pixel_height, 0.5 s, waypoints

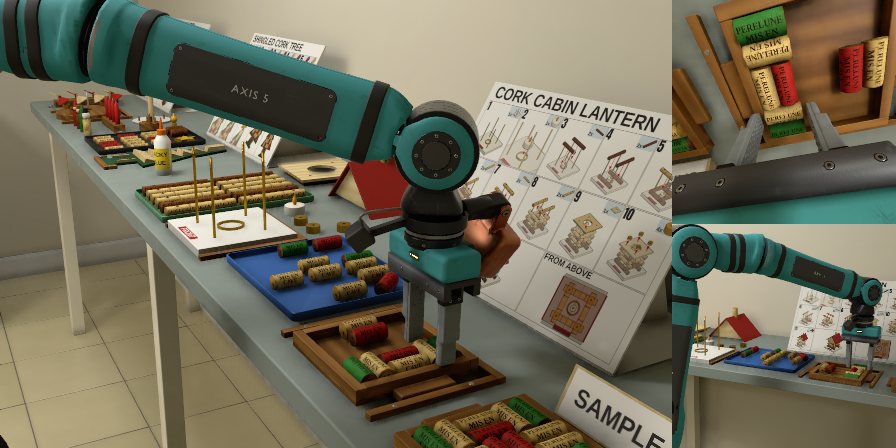R 104 398 796, 0 100 0, -46 0 89, 53. Camera 431, 0 31 95, 100 0 0

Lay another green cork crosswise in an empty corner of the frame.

R429328048500500500498
